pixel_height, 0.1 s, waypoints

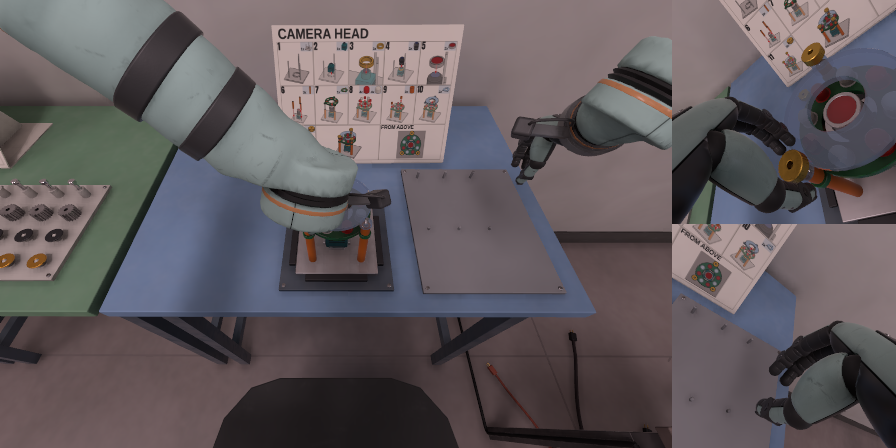R 286 305 317, 0 100 0, 35 0 94, 23, tips 13 22 105, 20 57 105, 5 57 105. L -47 359 267, 0 100 0, 35 0 -94, 38, tips 13 -14 104, 20 -65 106, 6 -65 106. Base. Head 0 48. Camera 508, 0 82 58, 100 0 0

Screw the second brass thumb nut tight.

R521169203t500500500i500501500m500501500 L306216149500500500486t500493500i500507499m499508499 B500500500 E498495
